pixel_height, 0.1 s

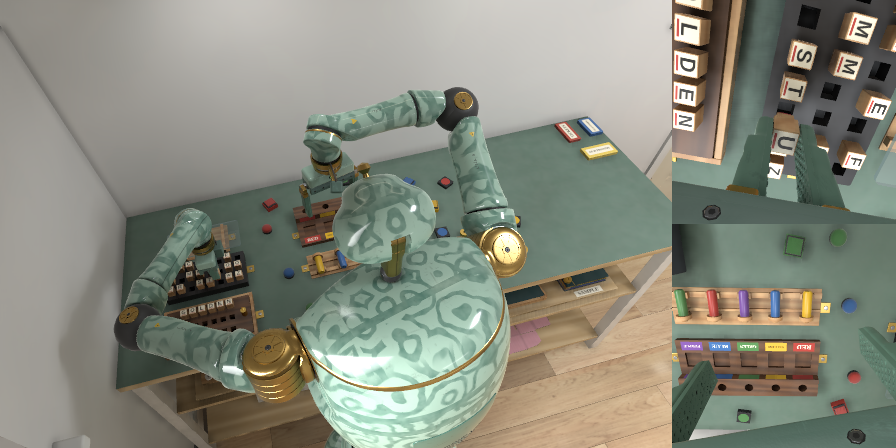R -64 820 742, 0 100 0, -89 0 -46, 110. L -408 1056 710, -1 100 1, -24 -1 97, 18. Base. Camera 1140, -5 77 63, 100 6 0

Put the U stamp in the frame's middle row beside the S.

R330201319 L208276097500500500494 B500500500
